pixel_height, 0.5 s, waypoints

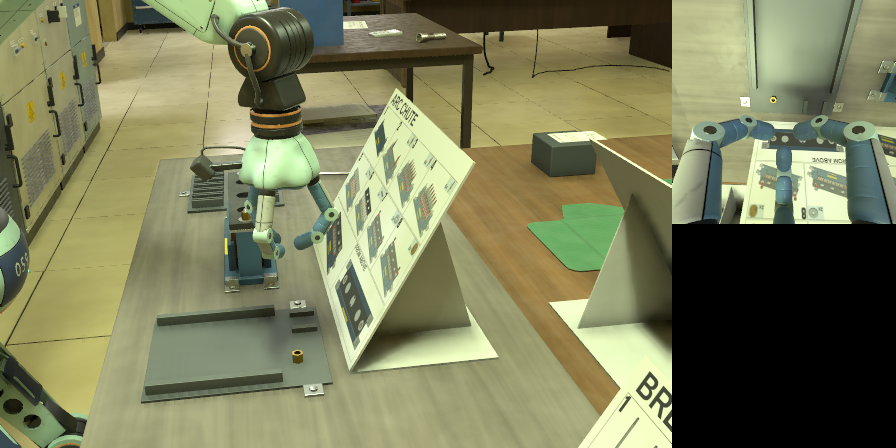R -75 381 871, 0 100 0, 32 0 95, 24, tips 0 -20 132, 17 10 132, -17 10 133. Base. Camera 530, -1 37 93, 100 3 0

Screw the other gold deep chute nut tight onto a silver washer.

R290292101500454500501t500500500i500500500m500500500 B500500500
